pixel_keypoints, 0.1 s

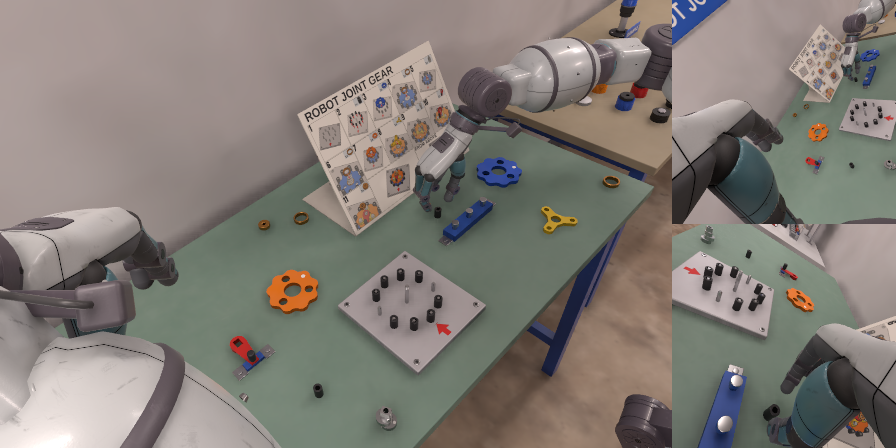R 230 -55 1124, 9 71 69, -89 38 -27, 20, tips 21 30 153, 23 86 155, 8 55 93. L -162 94 415, 9 71 70, 8 69 -72, 119, tips 21 14 152, 30 -130 154, 6 -130 154. Base. Camera 820, -9 -71 -70

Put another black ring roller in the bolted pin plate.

R603400501607460500594467502t500500500i500500500m500499499 L239518500t500500500 B500500500
